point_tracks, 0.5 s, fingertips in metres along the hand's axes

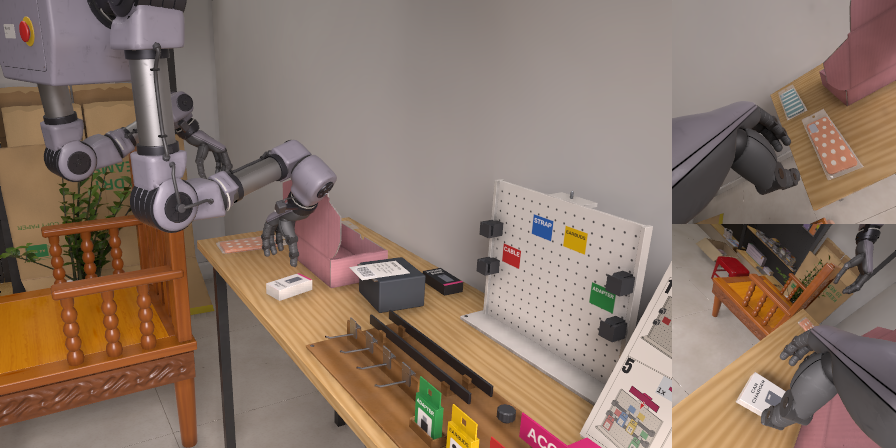R -123 71 1366, 0 95 31, -65 -24 73, 74, tips 15 2 124, 25 91 126, 5 91 125, -15 92 122, -37 91 108. L -339 -127 1677, 1 98 18, -87 10 -48, 35, tips 15 -22 124, 23 -71 125, 5 -71 125, -13 -72 122, -33 -72 109. Base. Camera 588, 0 -95 -31
0: (279.3, 203.3, 1.329)
1: (293.0, 260.1, 1.332)
2: (268.9, 248.7, 1.400)
3 thumb: (0.015, 0.002, 0.124)
4 index: (0.025, 0.091, 0.126)
5 middle: (0.005, 0.091, 0.125)
6 ring: (-0.015, 0.092, 0.122)
7 little: (-0.037, 0.091, 0.108)
10: (210.9, 133.8, 1.656)
11: (203.4, 178.0, 1.664)
12: (222.4, 176.8, 1.690)
13 thumb: (0.015, -0.022, 0.124)
14 index: (0.023, -0.071, 0.125)
15 middle: (0.005, -0.071, 0.125)
16 ring: (-0.013, -0.072, 0.122)
17 little: (-0.033, -0.072, 0.109)
base: (0.000, 0.000, 0.000)

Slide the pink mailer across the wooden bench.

0: (280.4, 206.4, 1.335)
1: (294.1, 262.9, 1.338)
2: (270.0, 251.5, 1.406)
3 thumb: (0.015, 0.002, 0.125)
7 little: (-0.037, 0.091, 0.109)
10: (210.8, 133.9, 1.656)
11: (203.3, 178.1, 1.664)
12: (222.3, 176.9, 1.690)
14 index: (0.023, -0.071, 0.126)
16 ring: (-0.013, -0.071, 0.122)
17 little: (-0.034, -0.072, 0.109)
